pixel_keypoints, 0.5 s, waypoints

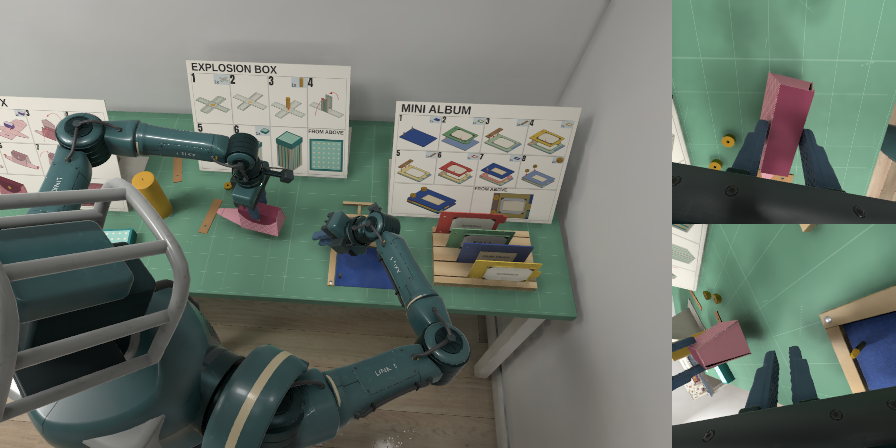R -38 36 1157, -66 14 74, 65 59 47, 13. L -188 -40 1145, 2 52 85, -29 82 -50, 35. Base. Camera 1056, -3 -52 -85

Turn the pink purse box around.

R516512499479514500488526500 L414427493426483496418461492 B500500500
